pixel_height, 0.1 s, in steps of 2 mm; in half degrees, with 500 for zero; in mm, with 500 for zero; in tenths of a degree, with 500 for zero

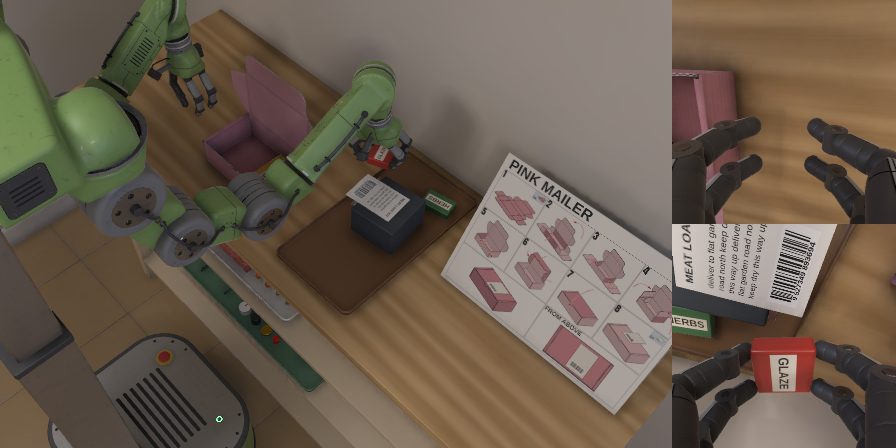R 95 1126 1042, 11 96 24, -92 1 39, 47, tips 18 -32 147, 18 32 147, -18 31 146, -18 -32 147. L -328 1159 1235, 12 98 -12, -68 17 71, 38, tips 18 27 147, 18 -27 146, -18 -27 146, -18 27 147. Base. Camera 2110, 0 80 60, 100 0 0

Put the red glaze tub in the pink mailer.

R360165491499506501485t500509498i500486497m500488497r500514497 L196102475500500500499t500499500i500500500m500501500r500499500 B500500500
